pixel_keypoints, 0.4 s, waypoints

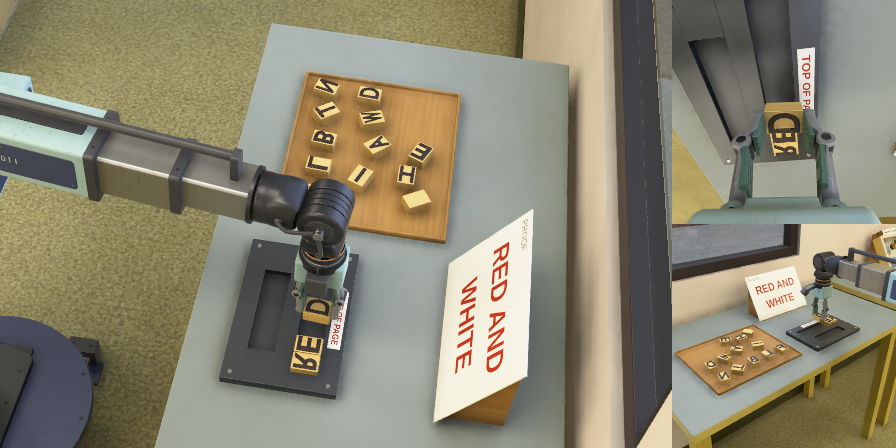R -27 125 1652, -6 62 78, 98 20 -8, 41. Camera 1439, 6 -62 -78

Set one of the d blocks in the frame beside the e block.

R481566497463631496492638497
